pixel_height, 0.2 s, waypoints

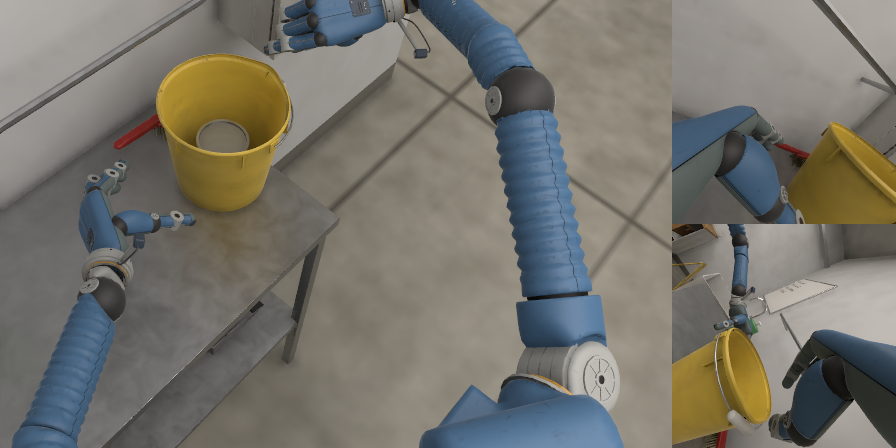R 66 1136 1169, -69 70 19, -63 -45 -63, 33, tips 26 34 197, 27 116 200, 11 70 119, -19 65 107. L -183 1322 892, 54 43 72, 80 -1 -60, 154, tips 27 17 196, 37 -167 198, 7 -168 200, -22 -169 194. Camera 1480, 13 83 54, 99 -15 0

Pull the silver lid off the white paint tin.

R271055342494505479501t500500500i500500500m500500500r500500500 L166189128501497500500t500500500i500500500m500500500
